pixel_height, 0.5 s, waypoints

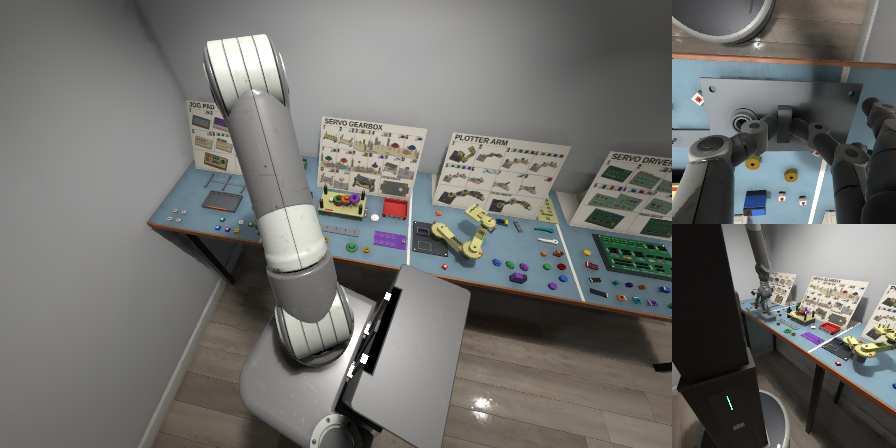R -204 815 550, -6 100 1, -98 -6 20, 9, tips 0 -17 175, 30 95 176, 0 15 177, -30 96 176. Base. Head -64 56. Camera 874, 0 83 56, 100 0 0

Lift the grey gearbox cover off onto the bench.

R282228031501500500491t500523489m500465481r500500500 B500500500
